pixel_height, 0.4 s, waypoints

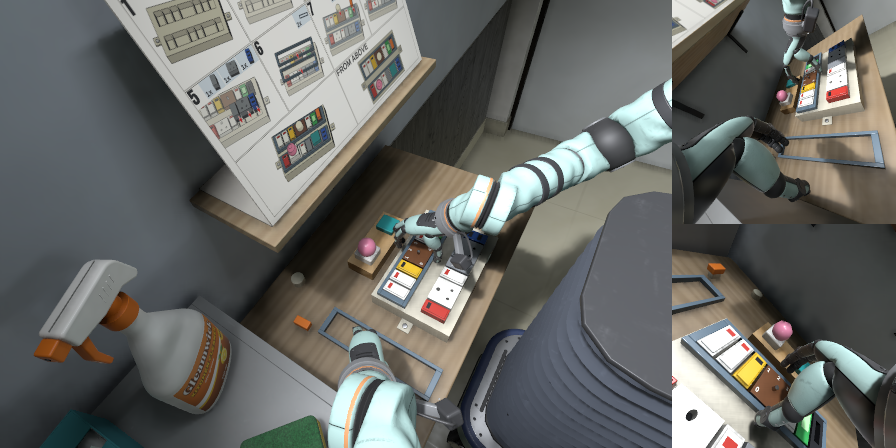R 77 609 388, 0 100 0, -83 0 56, 64, tips 13 1 105, 18 77 106, 3 78 106. L -22 548 154, 0 100 0, 19 0 -98, 51, tips 13 -7 105, 18 -71 106, 4 -70 105. Base. Camera 671, -11 79 61, 99 14 0

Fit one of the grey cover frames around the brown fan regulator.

R418248066501500499498t500503500i500498500m500498500 L372366123500500500499t500500500i500501500m500500500
